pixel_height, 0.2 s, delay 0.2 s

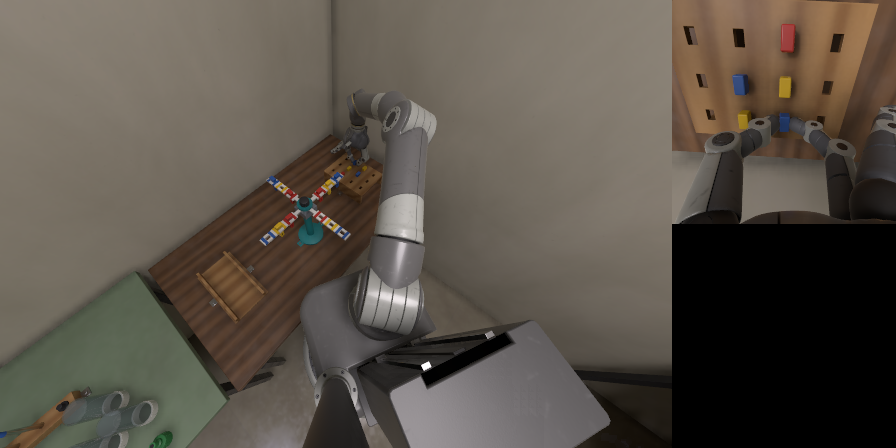R 94 779 811, 2 100 -3, -75 4 66, 10, tips 0 -17 176, 30 122 160, 0 16 178, -30 125 157. Base. Camera 869, 0 86 50, 100 0 0

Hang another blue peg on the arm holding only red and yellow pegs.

R355158099501500501490t500522489i500488509m500468484r500487510 B500500500
